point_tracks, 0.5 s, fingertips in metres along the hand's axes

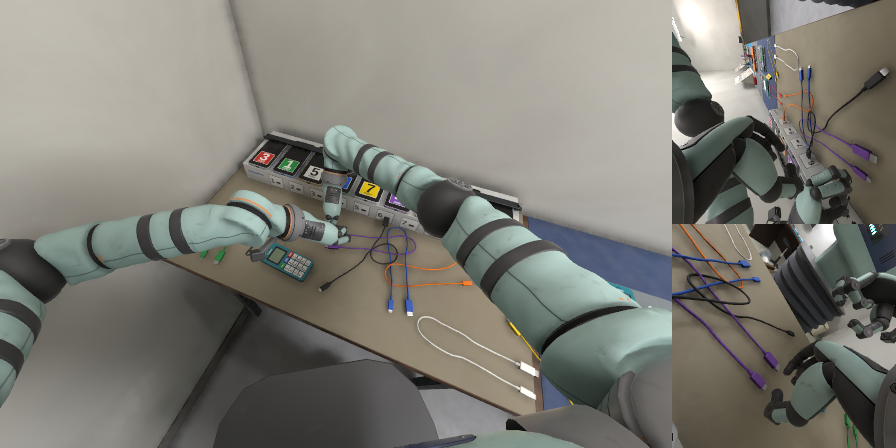R -14 -1 646, -13 56 82, -14 81 -57, 13, tips 14 21 90, 14 58 91, 5 36 62. L -7 10 524, 24 -14 96, -93 -31 19, 11, tips 15 -23 90, 14 -57 91, 5 -36 63. Base. Head -9 46. Camera 1329, 2 -58 -82
0: (335.5, 193.2, 0.548)
1: (330.7, 217.8, 0.656)
2: (328.9, 227.8, 0.637)
3 thumb: (0.014, 0.021, 0.090)
4 index: (0.014, 0.058, 0.091)
5 middle: (0.005, 0.036, 0.062)
10: (314.0, 238.8, 0.409)
11: (325.3, 225.2, 0.527)
12: (338.7, 229.7, 0.522)
13 thumb: (0.015, -0.023, 0.090)
14 index: (0.014, -0.057, 0.091)
15 middle: (0.005, -0.036, 0.063)
base: (0.000, 0.000, 0.000)
head: (-0.149, 0.798)

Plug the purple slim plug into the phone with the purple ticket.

0: (339.6, 205.8, 0.574)
1: (334.3, 227.9, 0.681)
2: (332.9, 237.2, 0.663)
3 thumb: (0.014, 0.022, 0.090)
4 index: (0.014, 0.057, 0.091)
10: (313.9, 238.8, 0.409)
11: (325.2, 225.1, 0.528)
12: (338.6, 229.7, 0.522)
13 thumb: (0.015, -0.022, 0.090)
